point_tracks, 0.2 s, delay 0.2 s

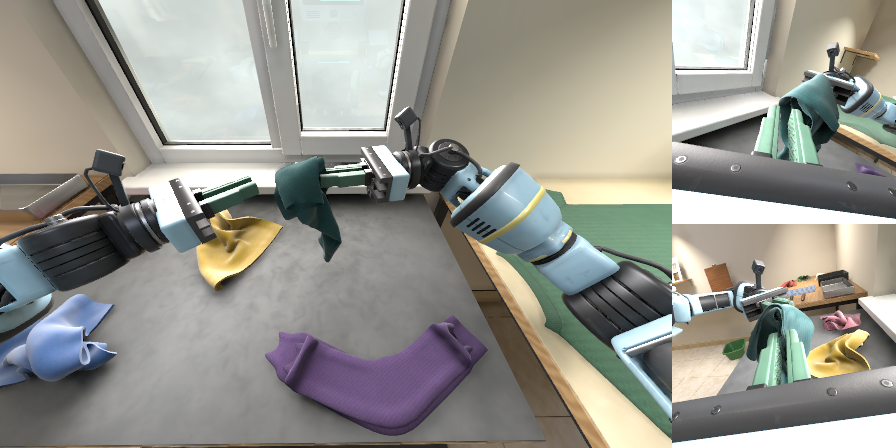R -16 -77 375, -98 13 -13, -18 -67 72, 8. L -142 -60 358, 78 -44 43, 62 53 -58, 12. Base. Head 0 43. Camera 608, 0 -73 -68
0: (393.3, 170.0, 0.391)
1: (326.7, 181.3, 0.365)
2: (324.1, 172.7, 0.385)
10: (162.3, 218.3, 0.306)
11: (250.3, 190.2, 0.349)
12: (242.4, 181.4, 0.367)
base: (0.000, 0.000, 0.000)
head: (-0.001, 0.750)

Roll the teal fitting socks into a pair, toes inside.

0: (393.3, 170.0, 0.391)
1: (326.3, 180.0, 0.368)
2: (324.4, 173.8, 0.382)
10: (163.4, 219.3, 0.309)
11: (251.5, 192.0, 0.347)
12: (242.4, 181.3, 0.370)
